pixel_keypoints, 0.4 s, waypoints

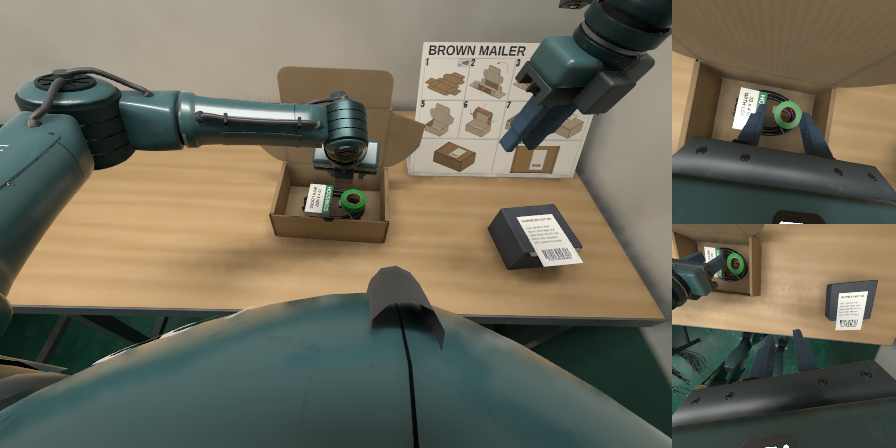R 244 -111 404, -14 51 85, 96 -13 24, 26. L 22 -107 629, 5 12 99, 99 10 -6, 46. Base. Head 9 54. Camera 579, 0 -59 -81

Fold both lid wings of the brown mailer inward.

R701251802630354717642341739 L430310402469377398451364420 B500500500 E500500
